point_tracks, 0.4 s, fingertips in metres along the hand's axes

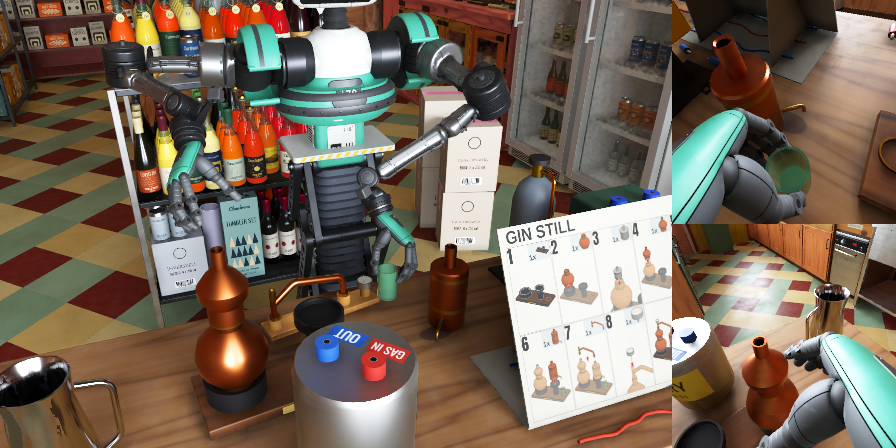R -220 -29 1043, 58 81 9, -47 43 -77, 96, tips 15 -12 123, 21 105 124, 3 105 125, -13 106 121, -28 103 103. L 119 112 1285, -25 96 12, -93 -27 24, 40, tips 15 -19 124, 22 -74 126, 4 -74 125, -12 -68 122, -28 -70 109. Base. Camera 811, -3 -89 -46
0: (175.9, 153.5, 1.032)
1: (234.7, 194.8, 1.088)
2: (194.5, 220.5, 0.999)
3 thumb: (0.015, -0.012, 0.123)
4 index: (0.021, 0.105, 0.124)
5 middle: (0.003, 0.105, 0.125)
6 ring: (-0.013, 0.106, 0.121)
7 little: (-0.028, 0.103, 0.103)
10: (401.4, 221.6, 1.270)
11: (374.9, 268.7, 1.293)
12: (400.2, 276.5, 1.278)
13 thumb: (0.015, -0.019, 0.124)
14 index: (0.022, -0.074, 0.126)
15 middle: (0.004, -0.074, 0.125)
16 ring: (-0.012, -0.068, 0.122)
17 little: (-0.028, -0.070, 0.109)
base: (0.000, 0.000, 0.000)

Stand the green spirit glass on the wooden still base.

0: (175.9, 153.5, 1.032)
1: (234.7, 194.8, 1.088)
2: (194.6, 220.4, 0.999)
4 index: (0.021, 0.104, 0.125)
5 middle: (0.004, 0.105, 0.125)
7 little: (-0.028, 0.104, 0.103)
10: (390.3, 238.8, 1.197)
11: (362.2, 285.3, 1.232)
12: (379.9, 294.5, 1.212)
13 thumb: (0.016, -0.032, 0.121)
14 index: (0.021, -0.065, 0.124)
15 middle: (0.004, -0.068, 0.124)
16 ring: (-0.012, -0.069, 0.122)
17 little: (-0.028, -0.069, 0.109)
